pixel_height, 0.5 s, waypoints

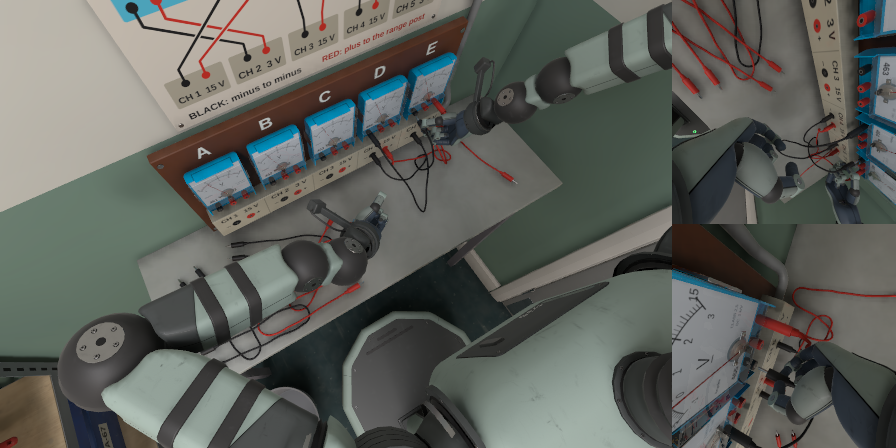R 178 628 477, -94 31 13, 33 93 18, 1, tips 14 30 90, 15 49 92, 5 38 53, -9 36 47. L 83 596 292, 53 6 84, 7 -100 2, 11, tips 14 -23 90, 15 -56 91, 5 -36 63, -9 -34 55. Base. Camera 762, -1 93 38, 100 1 0

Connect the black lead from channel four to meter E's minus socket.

R417125136501500498499t501508496i502492496m500500499r500500500 L381198167500500500501t500500500i500500500m500500500r500500500
